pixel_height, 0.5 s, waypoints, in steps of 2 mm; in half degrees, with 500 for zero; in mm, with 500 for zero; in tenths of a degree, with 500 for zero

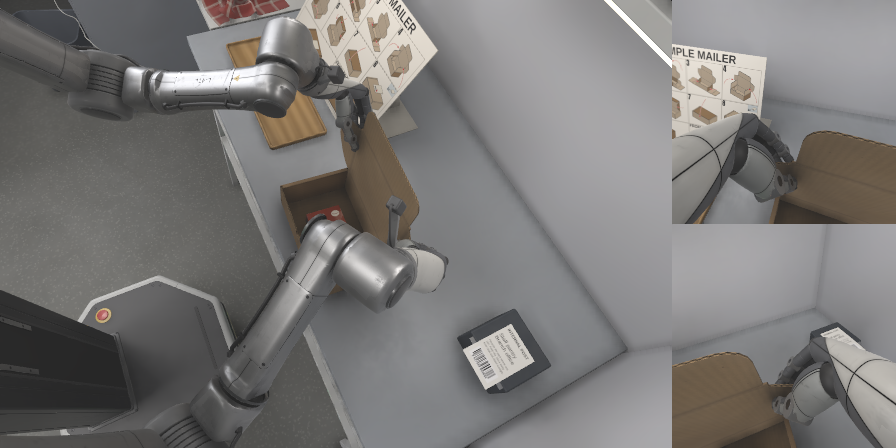R 189 646 257, -6 80 59, 94 24 -23, 7, tips 17 38 134, 24 61 135, 7 62 135, -12 68 132. L 110 639 479, 33 81 -49, -61 -22 -76, 15, tips 16 -33 135, 25 -65 135, 7 -64 135, -11 -67 132. Base. Camera 1622, 9 90 42, 100 -10 0

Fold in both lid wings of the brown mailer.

R405244489499531510501t500501500i500502501m500500501r500501499 L360140491494469508486t501498500i500500500m500500500r499503499
